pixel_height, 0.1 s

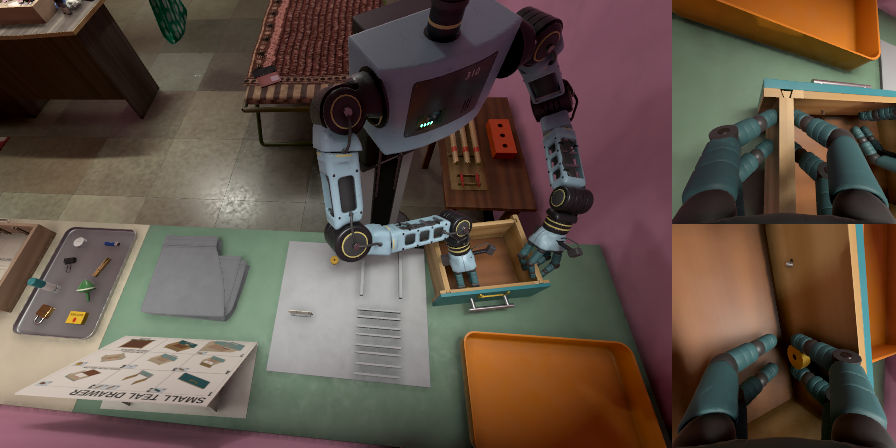R 336 899 265, 30 80 -51, -9 -51 -86, 13, tips 18 -15 131, 19 15 131, -19 15 131, -19 -15 131. L 510 854 290, -20 80 -56, -96 -27 -4, 8, tips 19 11 131, 19 -13 131, -19 -18 130, -19 6 130. Base. Camera 947, -5 88 47, 100 6 0

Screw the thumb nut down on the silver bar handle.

R466282064501500500498t500500500i500498499m500497499r500500500 L531270090501501501492t500474485i501536477m500534481r500463467 B500500500
